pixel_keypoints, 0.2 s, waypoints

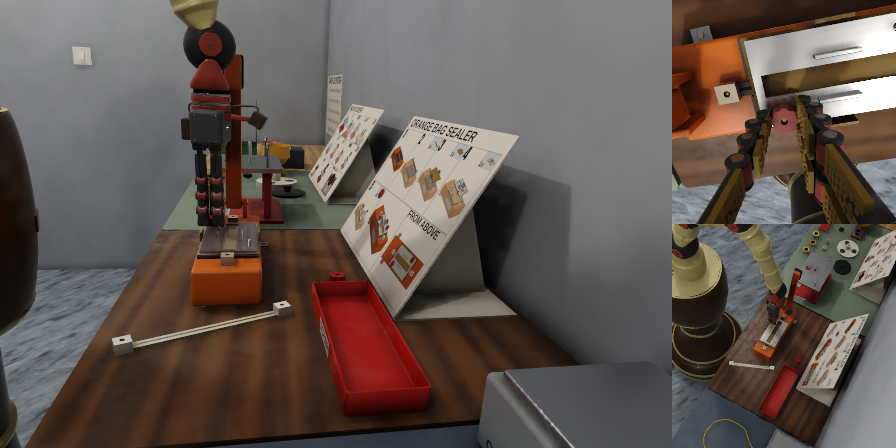R -218 -21 824, -5 96 28, 4 28 -96, 24. Base. Camera 312, 5 -96 -28

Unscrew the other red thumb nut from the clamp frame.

R376380499380475507374487491 B500500500
